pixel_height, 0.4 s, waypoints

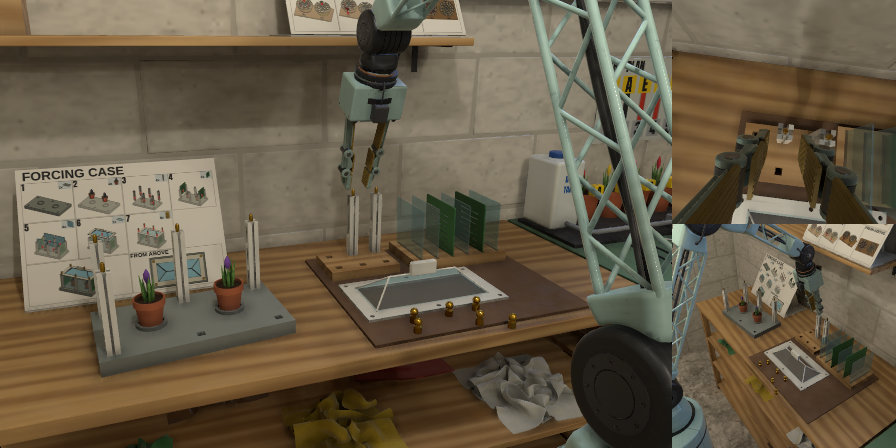R 52 318 1296, -12 94 31, 94 1 34, 38. Camera 550, 0 32 95, 100 -1 0

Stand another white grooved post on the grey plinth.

R352199171502501499500
